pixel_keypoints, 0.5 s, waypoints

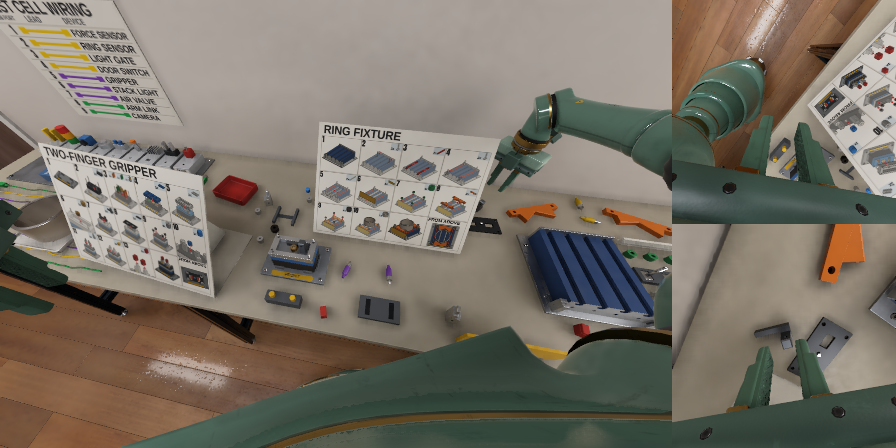R 469 -117 650, 1 61 80, 57 65 -50, 25. L -343 79 261, 0 61 79, -22 -77 60, 24. Base. Camera 551, 0 -61 -80

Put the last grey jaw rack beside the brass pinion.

R670412558640453548653466551 L094509501 B500500500
